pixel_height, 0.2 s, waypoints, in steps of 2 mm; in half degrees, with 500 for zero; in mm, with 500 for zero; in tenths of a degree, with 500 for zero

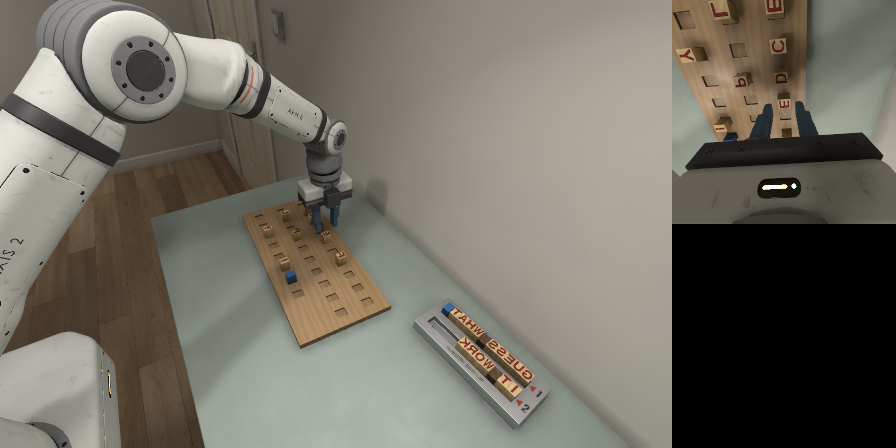R -17 507 594, 0 100 -1, 89 0 45, 32. Base. Camera 1417, 1 65 76, 100 -1 0

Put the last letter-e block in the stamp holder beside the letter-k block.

R324224452500500500500 B500500500
